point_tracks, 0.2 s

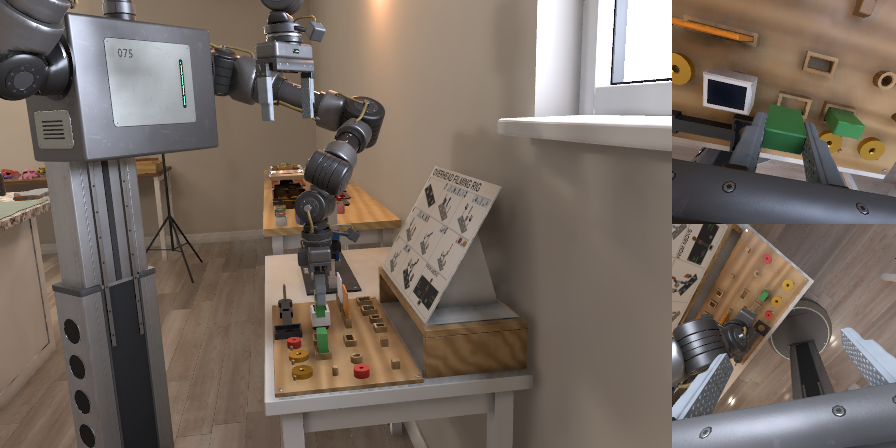R -86 -203 1027, 4 98 20, -54 19 -82, 110. L -36 163 1259, 4 98 20, 12 19 -97, 35. Base. Camera 512, -4 -98 -20
0: (283.7, 43.5, 1.003)
1: (308.2, 111.0, 1.080)
2: (265.0, 113.1, 0.973)
10: (316.5, 243.6, 1.235)
11: (320.3, 299.6, 1.232)
12: (318.0, 291.8, 1.286)
base: (0.000, 0.000, 0.000)

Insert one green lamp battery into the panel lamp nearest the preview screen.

0: (283.7, 43.5, 1.004)
1: (308.2, 110.9, 1.081)
2: (265.1, 113.0, 0.974)
10: (321.6, 224.6, 1.277)
11: (324.4, 276.6, 1.291)
12: (323.5, 274.1, 1.310)
